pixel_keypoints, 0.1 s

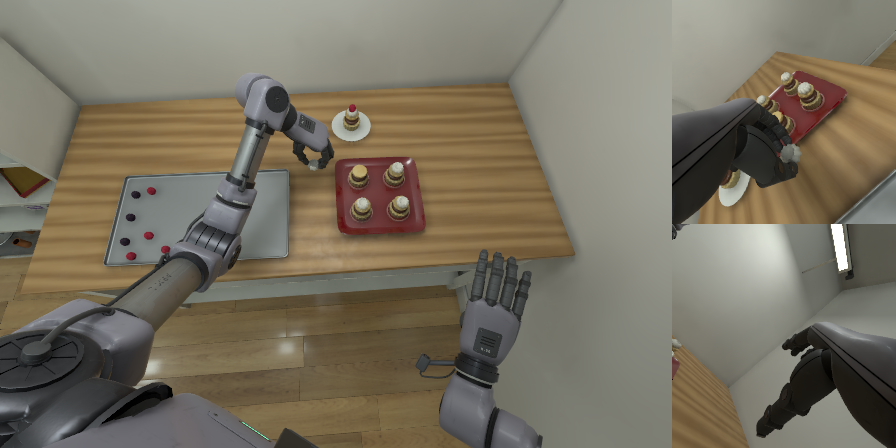R 272 104 519, 44 -57 69, -7 -79 -61, 96, tips 15 -12 123, 26 105 124, 5 106 125, -16 106 122, -40 102 103. L -57 -163 733, 0 37 93, -99 -12 5, 23, tips 15 -26 124, 22 -65 126, 5 -63 125, -12 -41 61, -27 -38 55. Base. Camera 1524, 0 -36 -93

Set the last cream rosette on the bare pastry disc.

R638663500637611500653549500i500500500m500500500r500500500 L499360500493405500504408501t501495499i500503500m500501500r500500501l500500500 B500500500
